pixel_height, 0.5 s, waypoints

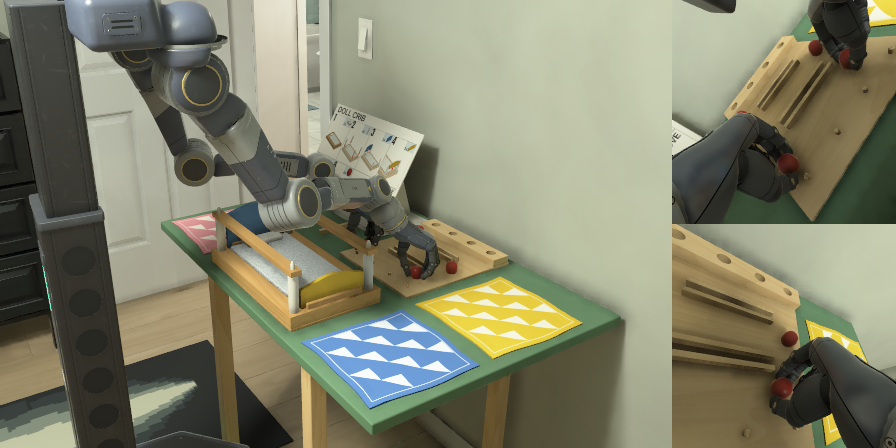R 187 757 1478, 0 100 0, 99 0 13, 21, tips 15 28 124, 21 63 126, 4 63 125, -13 57 121, -28 59 110. L 72 757 1625, 0 100 0, -99 0 -14, 19, tips 14 -27 125, 21 -63 126, 4 -61 125, -13 -56 122, -28 -58 110. Base. Camera 783, 0 40 92, 100 0 0

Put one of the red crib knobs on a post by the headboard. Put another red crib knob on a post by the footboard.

R415226141500500500485t500510498i500493498m500496498r500500500l500500500 L361201143500500500485t501491498i499508498m500502499r500500500l500500500 B500500500
